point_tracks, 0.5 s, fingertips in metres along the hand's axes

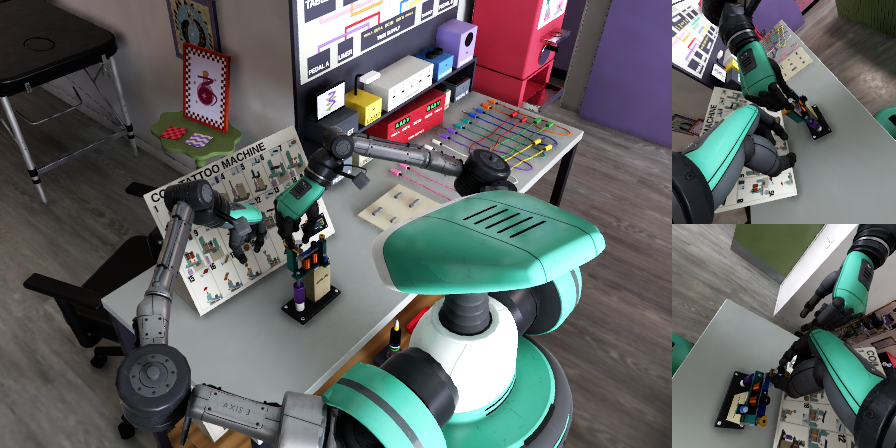R -78 35 1257, -4 78 63, -80 36 -49, 8, tips 16 31 125, 15 63 126, 6 44 72, -10 41 64, -21 41 57. L -169 55 1187, 0 76 65, -61 51 -61, 12, tips 15 -28 124, 15 -66 126, 7 -43 74, -10 -41 66, -21 -39 59. Base. Camera 1950, 0 -76 -65
0: (297.4, 193.4, 1.181)
1: (303.0, 237.5, 1.264)
2: (292.0, 242.4, 1.250)
3 thumb: (0.016, 0.031, 0.125)
4 index: (0.015, 0.063, 0.126)
5 middle: (0.006, 0.044, 0.072)
6 ring: (-0.010, 0.041, 0.064)
7 little: (-0.021, 0.041, 0.057)
10: (242.8, 203.2, 1.110)
11: (243.3, 255.6, 1.177)
12: (254.6, 246.7, 1.197)
13 thumb: (0.015, -0.028, 0.124)
14 index: (0.015, -0.066, 0.126)
15 middle: (0.007, -0.043, 0.074)
16 ring: (-0.010, -0.041, 0.066)
17 little: (-0.021, -0.039, 0.059)
base: (0.000, 0.000, 0.000)

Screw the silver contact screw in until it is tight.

0: (297.4, 193.4, 1.181)
1: (301.5, 238.2, 1.262)
2: (293.5, 241.7, 1.252)
3 thumb: (0.002, 0.037, 0.124)
4 index: (0.028, 0.056, 0.125)
5 middle: (0.006, 0.044, 0.071)
10: (242.9, 203.1, 1.110)
11: (243.4, 255.6, 1.177)
12: (254.7, 246.7, 1.197)
